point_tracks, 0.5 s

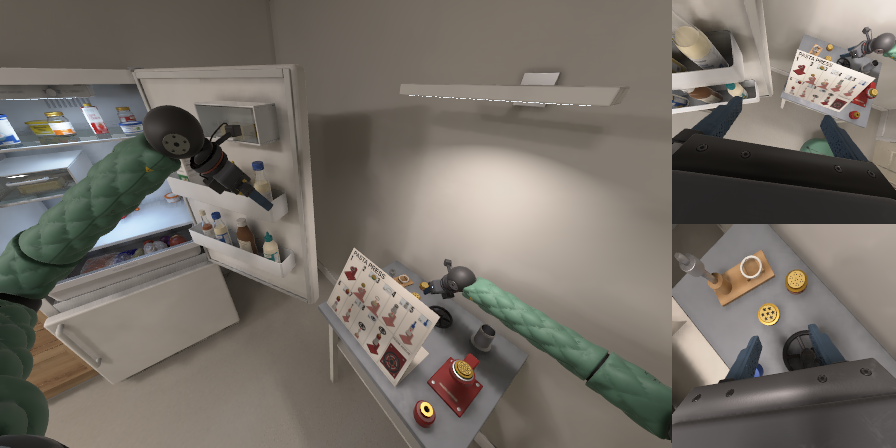R 420 287 958, -6 47 88, 99 -5 9, 66. L -206 -72 569, 38 43 82, 70 45 -56, 110. Base. Camera 1684, 0 -84 -54
0: (447.3, 283.8, 0.852)
1: (423.6, 291.0, 0.954)
2: (442.8, 289.4, 0.962)
10: (215.1, 164.2, 0.470)
11: (267.3, 205.0, 0.532)
12: (241.7, 185.6, 0.605)
base: (0.000, 0.000, 0.000)

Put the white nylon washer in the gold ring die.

0: (423.9, 267.2, 0.964)
1: (404.4, 275.5, 1.063)
2: (421.2, 273.3, 1.076)
10: (214.6, 164.2, 0.470)
11: (266.8, 205.1, 0.532)
12: (241.3, 185.6, 0.605)
